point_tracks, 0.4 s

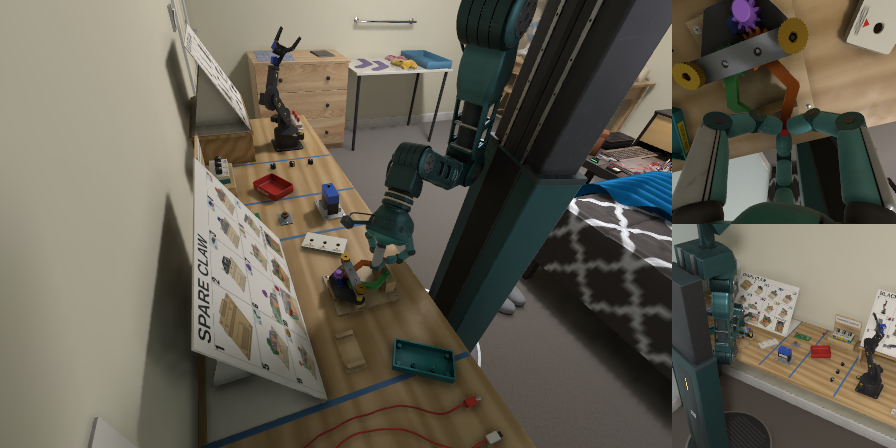R 107 90 700, -5 77 64, 48 -54 69, 8, tips 0 -11 135, 11 6 135, -11 6 135. Base. Camera 565, 5 -77 -64
0: (390.2, 221.9, 0.623)
1: (379.3, 266.0, 0.690)
2: (383.9, 258.3, 0.709)
3: (0.000, -0.011, 0.135)
4: (0.011, 0.006, 0.135)
5: (-0.011, 0.006, 0.135)
base: (0.000, 0.000, 0.000)

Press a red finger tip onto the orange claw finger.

0: (389.0, 227.1, 0.631)
1: (379.2, 268.8, 0.702)
2: (382.4, 263.2, 0.715)
3: (0.000, -0.003, 0.130)
4: (-0.001, -0.001, 0.126)
5: (0.001, -0.001, 0.126)
